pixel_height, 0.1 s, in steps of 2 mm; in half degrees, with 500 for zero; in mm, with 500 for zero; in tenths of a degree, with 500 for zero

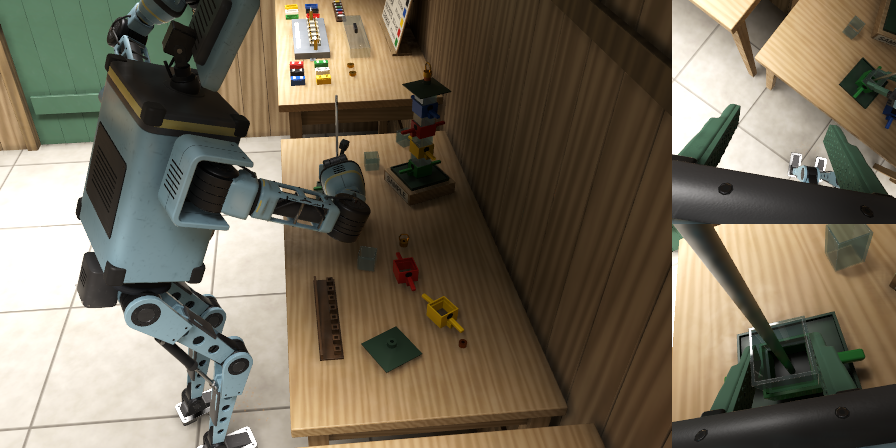R -7 1132 1708, 0 64 77, 100 2 -2, 47. L -344 745 1886, 38 90 21, 50 -1 -87, 80. Base. Camera 1968, -1 61 79, 100 1 0

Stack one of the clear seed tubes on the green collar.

R337176416500500500490 B500500500
